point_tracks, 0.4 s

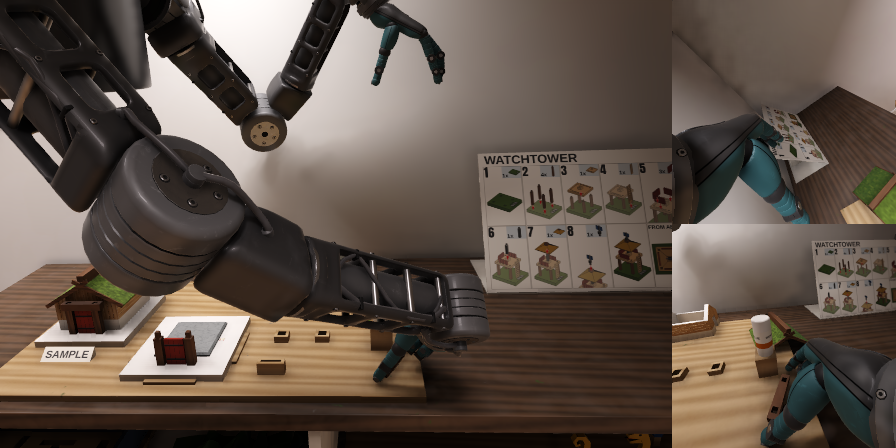R 91 203 792, -46 72 52, 50 -27 82, 61, tips 15 -5 124, 15 98 126, 6 43 74, -10 40 66. L 135 -278 981, 4 96 29, -100 2 6, 96, tips 15 12 123, 21 -106 124, 4 -106 125, -13 -107 122. Base. Camera 456, -4 -96 -29
0: (438.3, 305.6, 0.730)
1: (382.9, 368.4, 0.759)
2: (404.5, 343.1, 0.825)
3: (0.015, -0.005, 0.124)
4: (0.015, 0.098, 0.126)
5: (0.006, 0.043, 0.074)
6: (-0.010, 0.040, 0.066)
10: (406.0, 9.3, 0.946)
11: (375.5, 78.4, 0.984)
12: (436.8, 75.9, 0.977)
13: (0.015, 0.012, 0.123)
14: (0.021, -0.106, 0.124)
15: (0.004, -0.106, 0.125)
16: (-0.013, -0.107, 0.122)
base: (0.000, 0.000, 0.000)

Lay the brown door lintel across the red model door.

0: (437.1, 306.7, 0.731)
1: (384.0, 367.2, 0.765)
2: (401.9, 346.2, 0.820)
3: (0.015, 0.005, 0.124)
4: (0.015, 0.090, 0.126)
10: (406.0, 9.2, 0.946)
11: (375.5, 78.4, 0.984)
12: (436.8, 75.8, 0.977)
